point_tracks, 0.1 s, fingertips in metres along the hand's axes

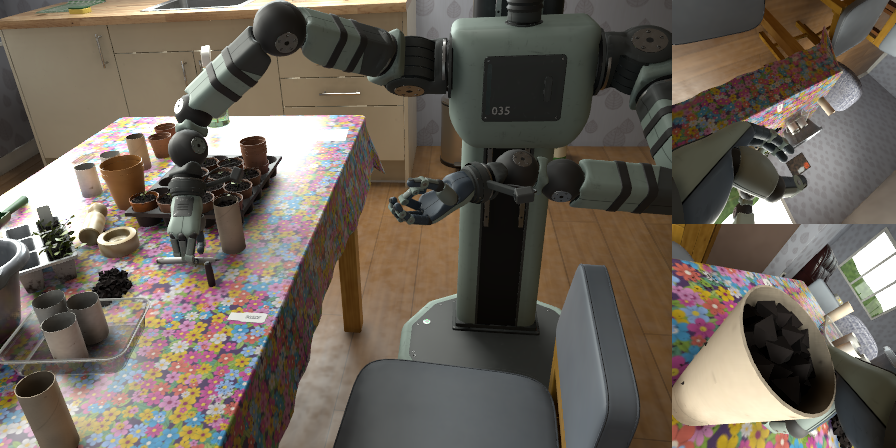R -249 65 1046, 6 88 48, -6 48 -87, 13, tips 14 21 90, 14 57 91, 5 36 62, -9 34 55. L 102 -43 849, -78 -23 -58, 53 -74 -41, 27, tips 12 -20 105, 20 -59 105, 5 -59 105, -9 -34 56. Camera 548, -7 -87 -48
0: (184.8, 199.4, 0.989)
1: (199.5, 254.1, 1.061)
2: (194.7, 263.8, 1.032)
3 thumb: (0.014, 0.021, 0.090)
4 index: (0.014, 0.057, 0.091)
5 middle: (0.005, 0.036, 0.062)
6 ring: (-0.009, 0.034, 0.055)
10: (458.4, 213.0, 0.919)
11: (414.2, 181.1, 0.839)
12: (395.7, 205.6, 0.859)
13 thumb: (0.012, -0.020, 0.105)
14 index: (0.020, -0.059, 0.105)
15 middle: (0.005, -0.059, 0.105)
16 ring: (-0.009, -0.034, 0.056)

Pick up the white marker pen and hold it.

0: (185.0, 201.9, 0.992)
1: (199.6, 256.3, 1.063)
2: (194.9, 266.0, 1.035)
4 index: (0.014, 0.057, 0.092)
6 ring: (-0.008, 0.034, 0.056)
10: (458.4, 213.0, 0.919)
11: (414.2, 181.2, 0.839)
12: (395.7, 205.6, 0.859)
13 thumb: (0.012, -0.019, 0.105)
14 index: (0.020, -0.059, 0.106)
